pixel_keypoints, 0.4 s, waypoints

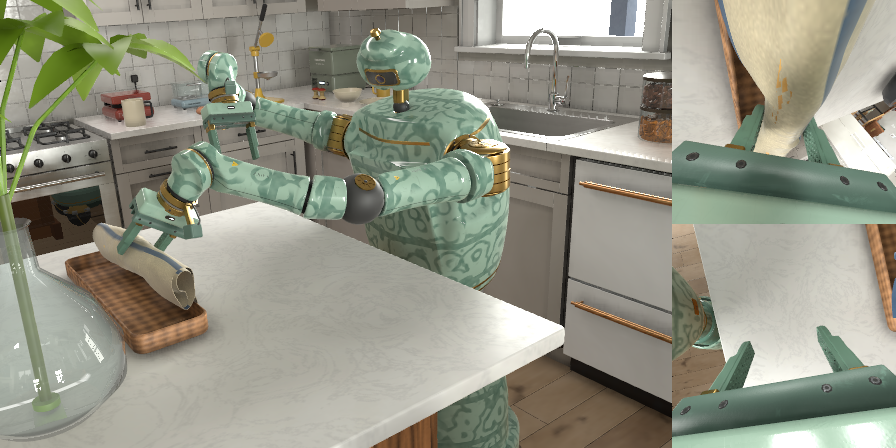R -225 -155 1477, 23 97 -9, -83 15 -55, 80. L -367 51 1200, -61 71 34, -71 -31 -63, 49. Base. Camera 514, -5 -94 -33

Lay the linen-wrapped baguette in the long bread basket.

R390322500420394500381400500 L333472498283535499314549496 B500500500
